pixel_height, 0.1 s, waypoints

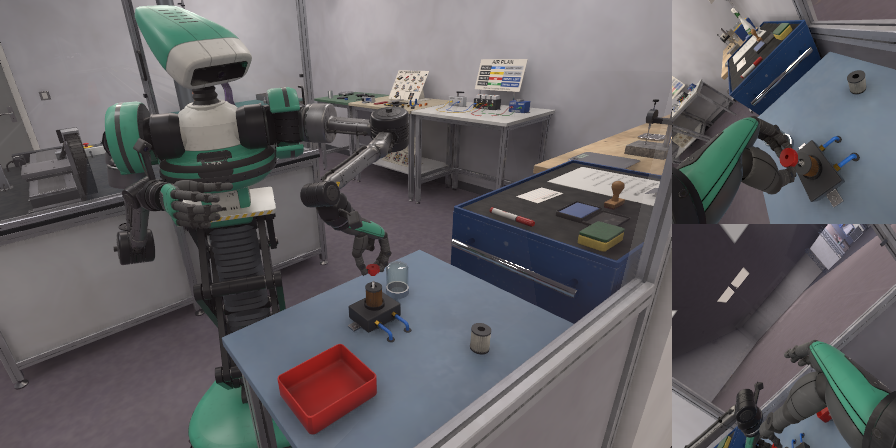R -243 259 751, 100 4 4, 4 -8 -100, 96, tips 15 -12 123, 21 106 124, 4 106 125, -13 107 122, -28 104 102. L 46 475 804, -1 100 -1, -88 -1 -48, 21, tips 15 -29 124, 24 -67 125, 6 -63 125, -10 -43 56, -22 -42 51. Base. Camera 611, -3 41 91, 100 7 0

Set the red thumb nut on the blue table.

R220193353500500500500t500500500 L361263146500533500485t503485495i498511497m500504498r500500500l501501501 B500500500
